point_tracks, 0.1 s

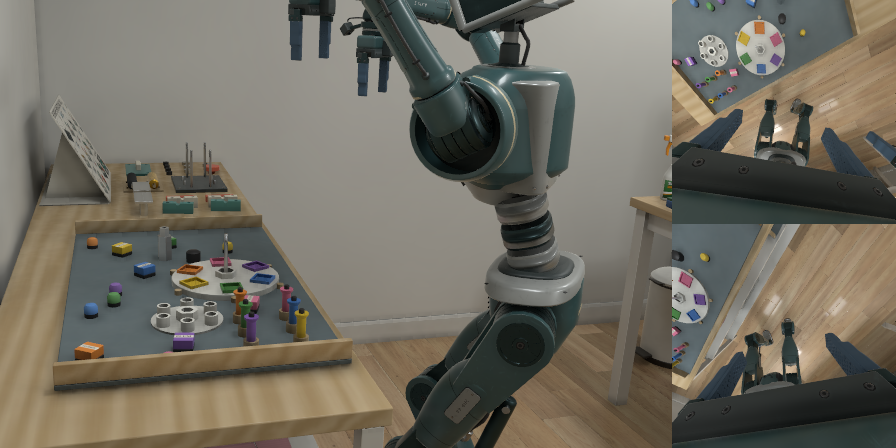R 86 -315 1762, -4 96 27, 43 -23 87, 110. L -51 -342 1513, -4 96 27, 43 -23 87, 110. Base. Camera 557, 4 -96 -27
0: (374.7, 35.0, 1.730)
1: (360.8, 90.0, 1.705)
2: (382.4, 86.1, 1.819)
10: (311.5, -10.4, 1.481)
11: (323.9, 51.3, 1.570)
12: (294.2, 53.3, 1.456)
base: (0.000, 0.000, 0.000)

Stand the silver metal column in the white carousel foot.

0: (375.0, 34.9, 1.730)
1: (361.1, 89.9, 1.705)
2: (382.6, 86.0, 1.819)
10: (311.9, -10.6, 1.480)
11: (324.3, 51.2, 1.570)
12: (294.6, 53.1, 1.456)
base: (0.043, -0.009, -0.083)
